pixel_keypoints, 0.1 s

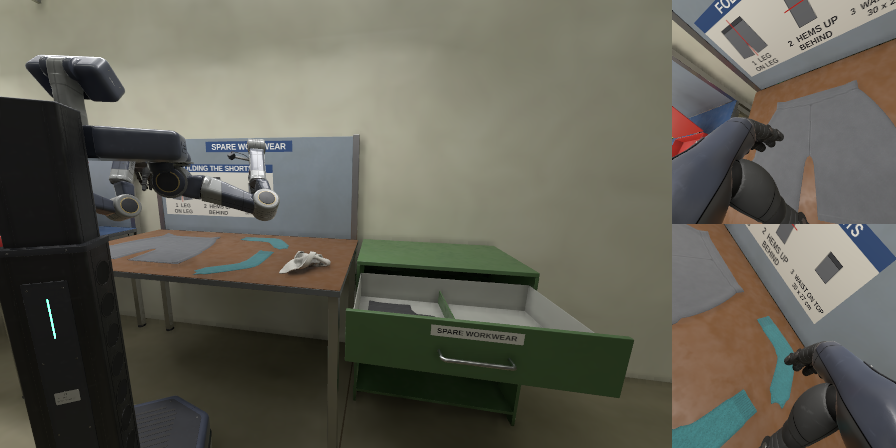R -389 -138 1187, -1 98 18, -34 -17 93, 96, tips 15 -12 123, 21 106 124, 4 106 125, -13 107 122, -28 104 102. L -878 -169 1172, -1 98 18, 34 17 -93, 96, tips 15 12 123, 21 -106 124, 4 -106 125, -13 -107 122, -28 -104 102. Base. Camera 1199, 1 -98 -18

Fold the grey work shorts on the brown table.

R417417500418456500417454500 L310406500309446500317444500 B555532516
